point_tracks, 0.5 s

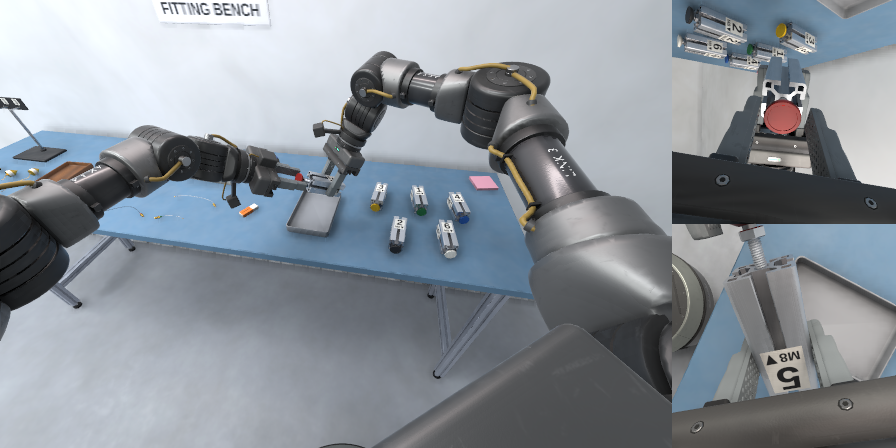R -24 -100 710, -43 73 53, -45 -68 58, 40. L -92 -109 648, 75 7 66, -39 -76 52, 40. Camera 1397, 0 -72 -69
0: (346.8, 144.9, 0.647)
1: (331.1, 192.2, 0.693)
2: (321.3, 178.5, 0.728)
10: (248.6, 167.7, 0.569)
11: (292.8, 169.7, 0.664)
12: (300.6, 186.4, 0.632)

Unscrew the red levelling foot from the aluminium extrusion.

0: (346.8, 144.6, 0.646)
1: (327.7, 187.3, 0.704)
2: (324.4, 182.7, 0.715)
10: (248.2, 167.9, 0.568)
11: (293.9, 170.7, 0.657)
12: (298.7, 185.3, 0.637)
